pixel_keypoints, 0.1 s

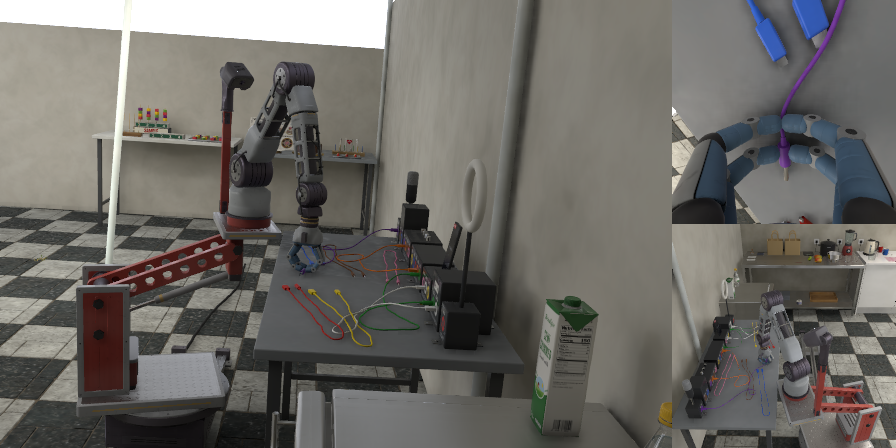R -98 152 2158, -8 98 19, 96 13 -25, 0, tips 18 -9 131, 18 5 132, -18 12 130, -18 -13 130. Base. Camera 1420, 7 -97 -21

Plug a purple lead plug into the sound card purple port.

Rt500507496i500490494m500492496r500508496 B500500500
